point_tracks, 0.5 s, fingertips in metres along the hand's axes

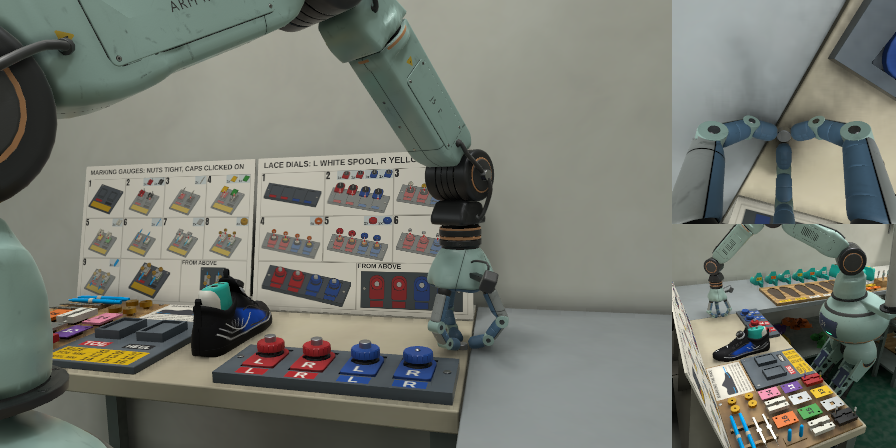R 186 181 775, 4 99 10, -94 0 34, 18, tips 0 -17 133, 15 9 132, -15 9 133. Base. Camera 265, -4 -99 -10
0: (459.7, 265.2, 0.763)
1: (474.4, 346.5, 0.768)
2: (447.8, 344.5, 0.782)
3 thumb: (0.000, -0.017, 0.133)
4 index: (0.015, 0.009, 0.132)
5 middle: (-0.015, 0.009, 0.133)
base: (0.000, 0.000, 0.000)

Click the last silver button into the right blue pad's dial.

0: (459.6, 265.6, 0.763)
1: (470.6, 346.6, 0.770)
2: (451.4, 345.1, 0.780)
3 thumb: (0.000, -0.011, 0.133)
4 index: (0.011, 0.007, 0.132)
5 middle: (-0.010, 0.006, 0.133)
